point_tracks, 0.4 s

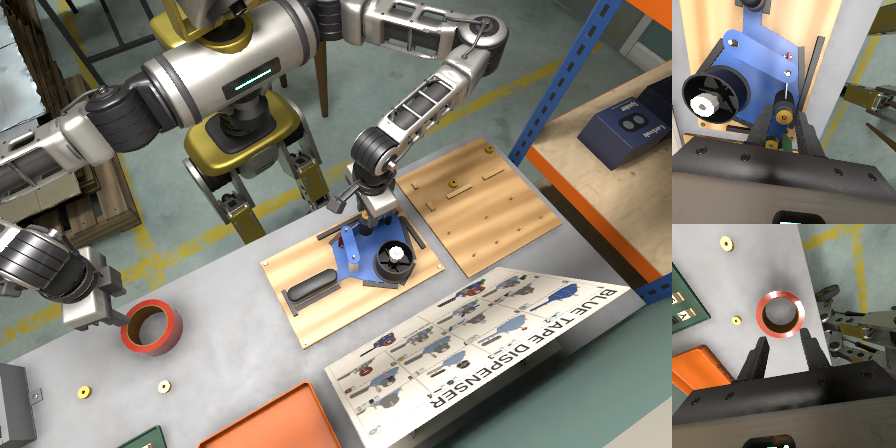R -371 140 679, 3 46 89, -36 -82 44, 44. L 65 -21 822, 1 46 89, -47 -78 41, 33. Base. Camera 1659, -3 -46 -89
0: (75.1, 281.8, 0.573)
1: (120.4, 322.3, 0.665)
2: (116.0, 288.1, 0.693)
10: (370.2, 181.0, 0.715)
11: (360.2, 203.3, 0.833)
12: (372.9, 223.0, 0.811)
base: (0.000, 0.000, 0.000)

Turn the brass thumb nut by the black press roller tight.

10: (370.2, 181.2, 0.715)
11: (368.2, 206.8, 0.828)
12: (364.7, 219.4, 0.815)
